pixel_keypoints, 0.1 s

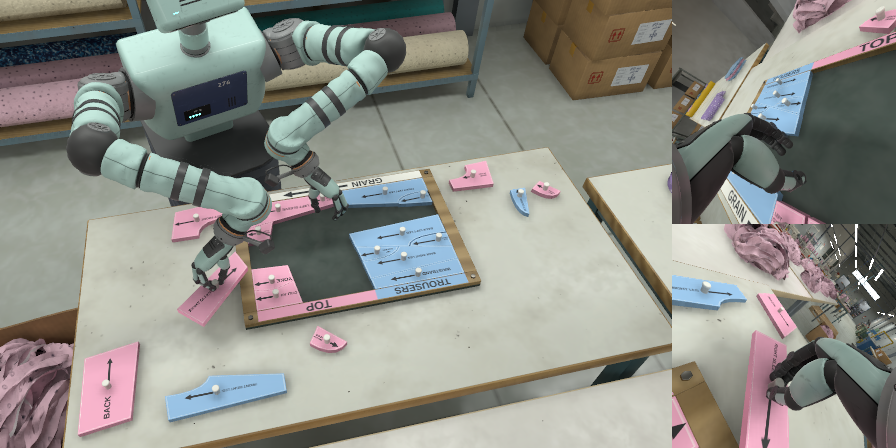R -247 119 1116, -3 68 74, -86 35 -36, 6, tips 13 27 105, 21 45 105, 6 46 105. L -21 -28 1256, 1 65 76, -93 -28 25, 32, tips 13 -17 105, 20 -62 106, 5 -61 105. Base. Camera 990, -1 -65 -76

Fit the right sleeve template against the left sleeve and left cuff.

R382513515394567514387576513t501504499i500498499m500497499 L519417506507468506530479505t500500500i500499500m500500500 B500500500
